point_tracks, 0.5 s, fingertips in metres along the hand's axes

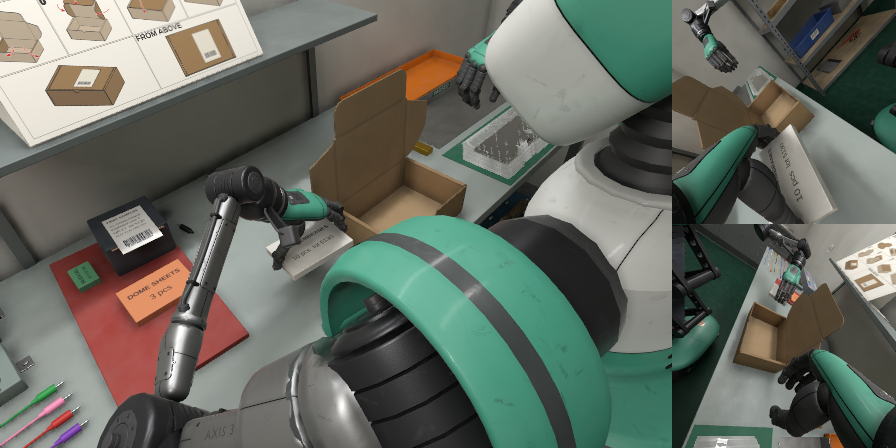R 311 -261 971, 4 74 67, -90 32 -30, 32, tips 15 24 124, 21 70 126, 4 70 125, -13 71 121, -27 73 109. L -44 38 812, 1 66 75, -79 47 -40, 96, tips 16 23 117, 21 -115 119, 4 -114 121, -12 -114 118, -28 -107 101. Base. Camera 1470, -3 -74 -67
0: (494.8, 40.8, 0.890)
1: (493.4, 95.4, 0.979)
2: (473.6, 101.2, 0.963)
3 thumb: (0.015, 0.024, 0.124)
4 index: (0.021, 0.070, 0.126)
5 middle: (0.004, 0.070, 0.125)
6 ring: (-0.013, 0.071, 0.121)
7 little: (-0.027, 0.073, 0.109)
10: (306.1, 196.6, 0.721)
11: (282.2, 261.2, 0.788)
12: (336.1, 229.2, 0.835)
13 thumb: (0.016, 0.023, 0.117)
14 index: (0.021, -0.115, 0.119)
15 middle: (0.004, -0.114, 0.121)
16 ring: (-0.012, -0.114, 0.118)
17 little: (-0.028, -0.107, 0.101)
base: (0.000, 0.000, 0.000)

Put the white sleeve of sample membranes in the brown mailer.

0: (494.9, 40.8, 0.890)
1: (493.5, 95.4, 0.979)
2: (473.7, 101.2, 0.963)
4 index: (0.021, 0.071, 0.125)
10: (366.2, 160.7, 0.767)
11: (339.5, 225.1, 0.834)
12: (385.2, 194.6, 0.883)
13 thumb: (0.013, 0.015, 0.120)
14 index: (0.021, -0.104, 0.123)
15 middle: (0.004, -0.111, 0.121)
16 ring: (-0.012, -0.110, 0.120)
